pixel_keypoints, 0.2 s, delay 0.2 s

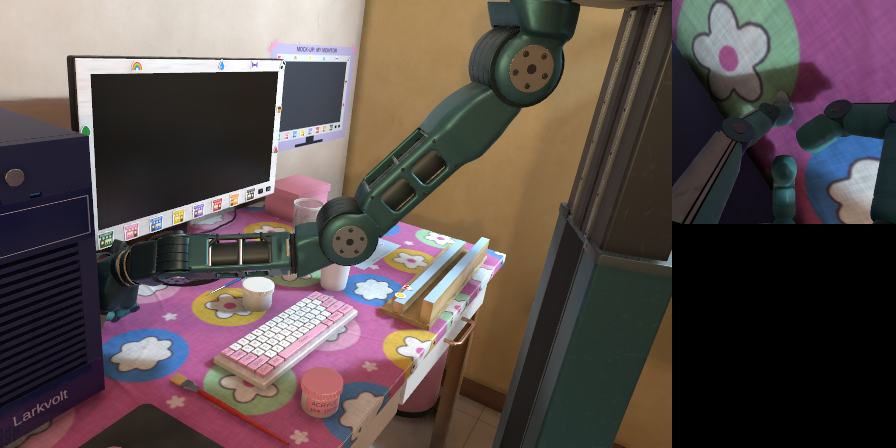R -430 181 875, -56 73 39, 80 59 4, 10, tips 0 0 153, 17 10 113, -17 10 113. Base. Camera 548, 11 -93 -36

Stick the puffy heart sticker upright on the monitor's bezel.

R277581499242644499259661499t500500500i500500500m500500500 B500500500
